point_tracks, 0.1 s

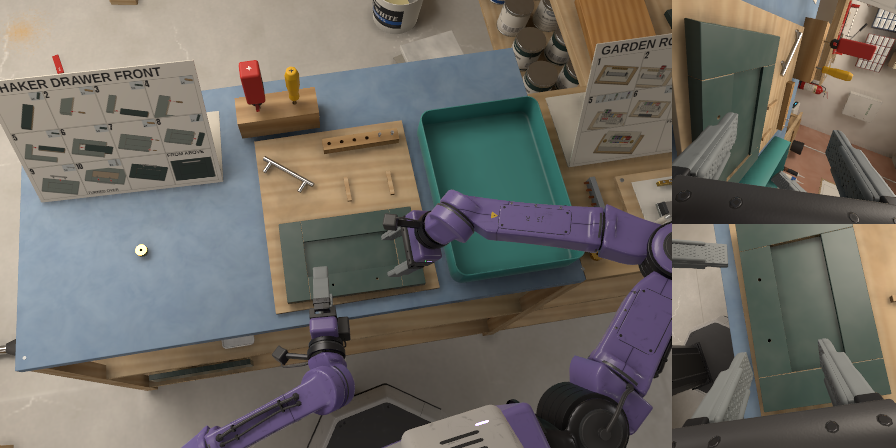R 116 62 1137, -45 36 82, -14 -93 34, 67. L -25 125 1109, -5 -77 63, -8 -63 -78, 90. Base. Camera 2066, 0 -34 -94
0: (426.5, 233.0, 1.038)
1: (395.9, 274.1, 1.122)
2: (388.6, 233.2, 1.151)
10: (324.8, 341.2, 1.033)
11: (319.4, 270.6, 1.066)
12: (324.9, 300.6, 1.152)
base: (0.000, 0.000, 0.000)

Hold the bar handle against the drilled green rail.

0: (426.5, 232.9, 1.038)
1: (395.9, 274.1, 1.122)
2: (388.6, 233.2, 1.151)
10: (324.8, 341.0, 1.033)
11: (319.5, 270.4, 1.066)
12: (324.8, 300.5, 1.152)
